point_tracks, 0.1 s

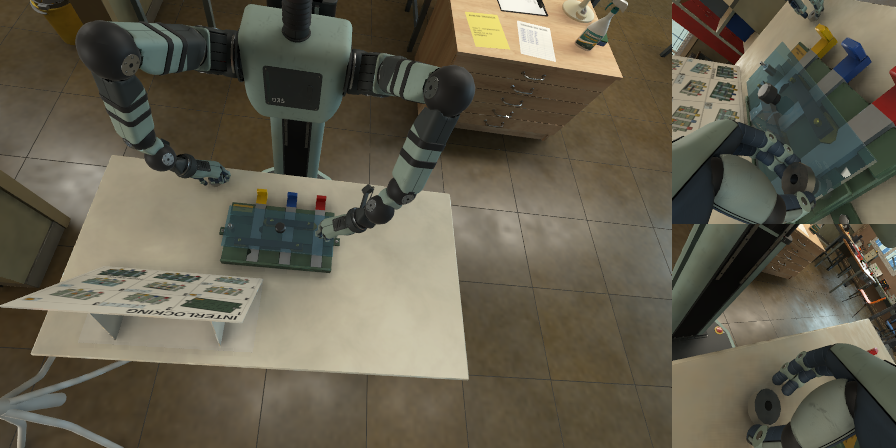R -372 -133 1001, -13 40 91, 93 -27 25, 40, tips 13 13 104, 20 66 105, 5 66 105, -8 34 55. L -17 28 928, -14 38 92, 98 -7 18, 21, tips 13 -21 104, 20 -55 106, 6 -54 105, -8 -36 46. Base. Camera 923, 13 -40 -91
0: (203.9, 156.5, 0.892)
1: (203.1, 181.8, 0.993)
2: (223.2, 177.1, 1.008)
3: (0.013, 0.013, 0.104)
4: (0.020, 0.066, 0.105)
5: (0.005, 0.066, 0.105)
6: (-0.008, 0.034, 0.055)
10: (334.8, 215.9, 0.818)
11: (335.9, 232.2, 0.932)
12: (321.7, 233.3, 0.925)
13: (0.013, -0.021, 0.104)
14: (0.020, -0.055, 0.106)
15: (0.006, -0.054, 0.105)
16: (-0.008, -0.036, 0.046)
base: (0.000, 0.000, 0.000)

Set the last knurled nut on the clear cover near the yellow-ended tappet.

0: (204.8, 157.7, 0.897)
1: (203.7, 182.7, 0.998)
2: (223.8, 178.1, 1.013)
10: (335.0, 215.9, 0.819)
11: (333.6, 232.3, 0.931)
12: (324.6, 233.0, 0.927)
13: (0.016, -0.038, 0.099)
14: (0.019, -0.043, 0.102)
15: (0.005, -0.048, 0.103)
16: (-0.008, -0.037, 0.046)
